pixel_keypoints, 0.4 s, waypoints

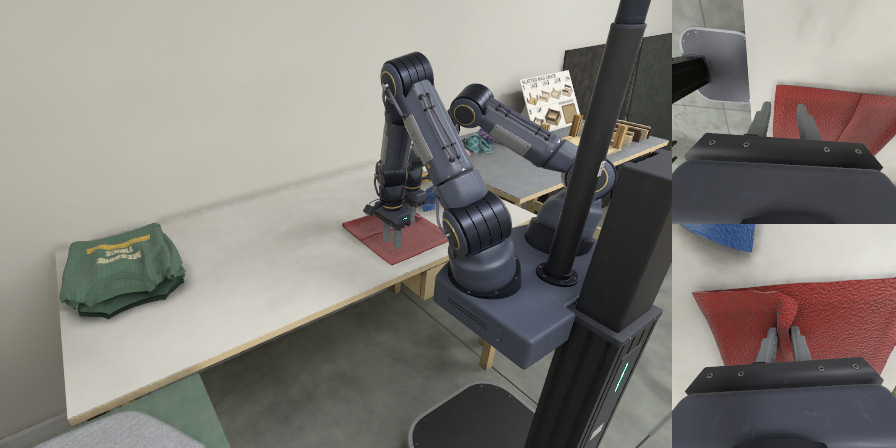R 261 -20 1516, 3 87 50, 54 41 -73, 20. L 170 52 1281, 8 85 52, -54 -41 74, 37. Base. Camera 1589, -3 -86 -50

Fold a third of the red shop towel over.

R572445503568488500573493506 L555473500
